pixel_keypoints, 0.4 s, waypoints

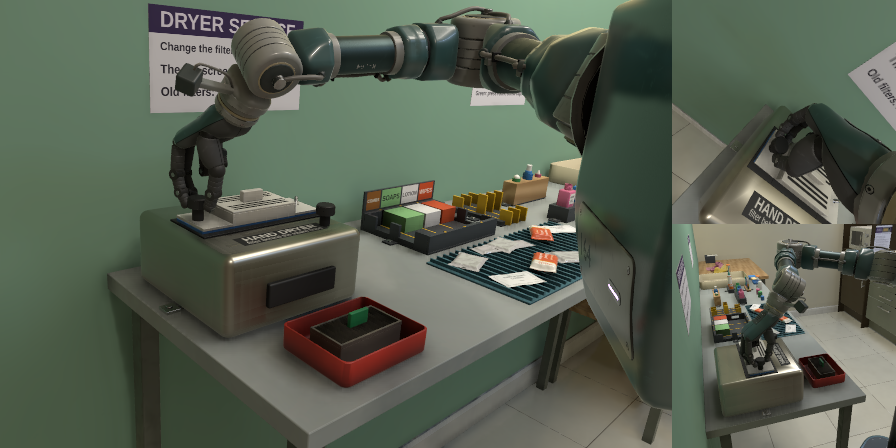R -189 -34 781, -7 95 30, -79 -24 56, 20, tips 14 27 124, 24 63 126, 6 61 125, -10 40 61, -21 40 56. Base. Camera 372, 8 -95 -30

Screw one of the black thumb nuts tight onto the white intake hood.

R363332499361467499366459500t502518495i498489496m499491496r500501495l500501497 B500500500
